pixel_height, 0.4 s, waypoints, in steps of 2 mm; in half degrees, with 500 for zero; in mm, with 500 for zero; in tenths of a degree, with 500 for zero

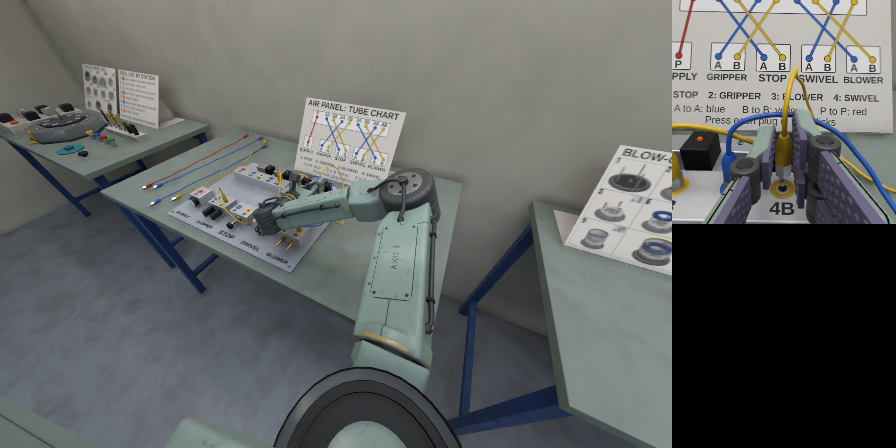R -64 437 652, 46 14 88, 89 -2 -46, 12. Base. Camera 1354, 0 69 72, 100 0 0

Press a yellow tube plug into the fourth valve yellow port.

R317184456504500497488 B500500500
